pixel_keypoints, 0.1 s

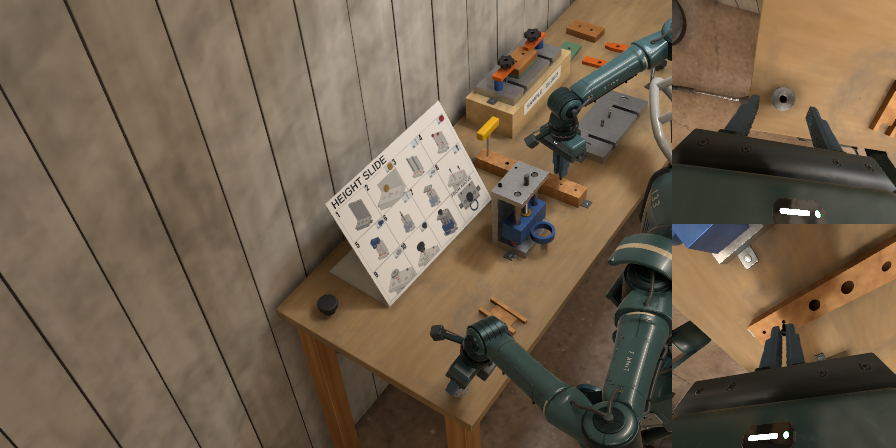R 556 -133 2021, 15 68 72, -55 -55 64, 7. L 261 316 1694, -9 52 85, 63 -63 46, 66. Base. Camera 1531, -15 -68 -72

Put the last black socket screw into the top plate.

R721352489722411490715406488 L638692500 B500500500
